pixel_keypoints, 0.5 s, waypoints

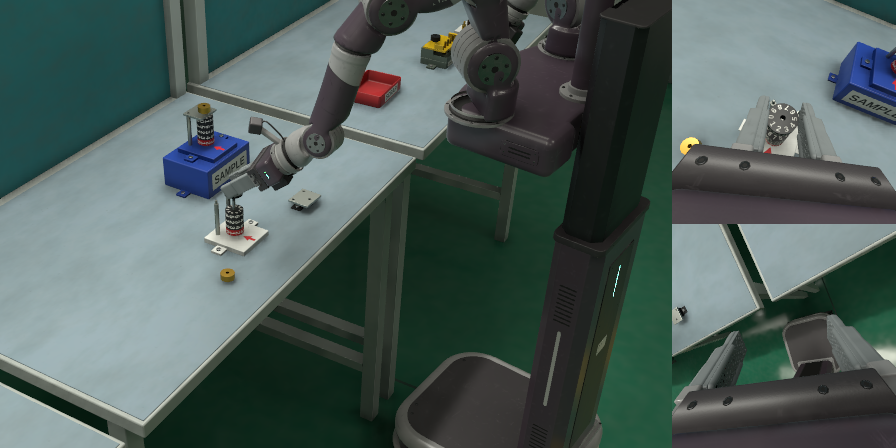R 327 -371 2143, -45 73 51, 66 -11 74, 94. L -199 -77 1824, -79 36 50, 27 -53 81, 35. Base. Camera 1925, 2 -83 -55

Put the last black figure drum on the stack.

R669192500 L444412504402440502394456506 B500500500
